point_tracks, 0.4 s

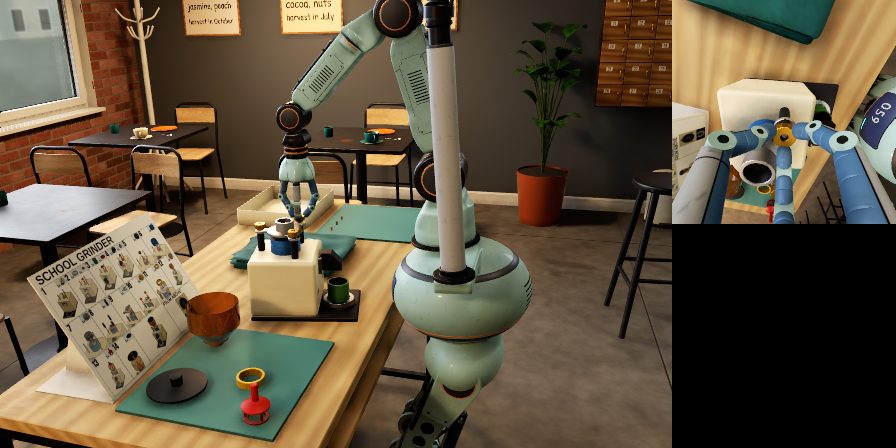R -96 -28 1606, 3 95 32, 86 14 -49, 21, tips 0 -18 146, 16 9 146, -16 9 146. Base. Camera 738, -3 -94 -33
0: (295.8, 167.0, 1.567)
1: (291.4, 211.1, 1.616)
2: (304.6, 213.2, 1.596)
3: (0.000, -0.018, 0.146)
4: (0.016, 0.009, 0.146)
5: (-0.016, 0.009, 0.146)
base: (0.000, 0.000, 0.000)

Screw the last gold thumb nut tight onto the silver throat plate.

0: (295.8, 167.5, 1.567)
1: (297.3, 211.1, 1.619)
2: (298.6, 214.1, 1.595)
3: (0.000, -0.005, 0.140)
4: (0.000, 0.000, 0.137)
5: (-0.001, 0.001, 0.138)
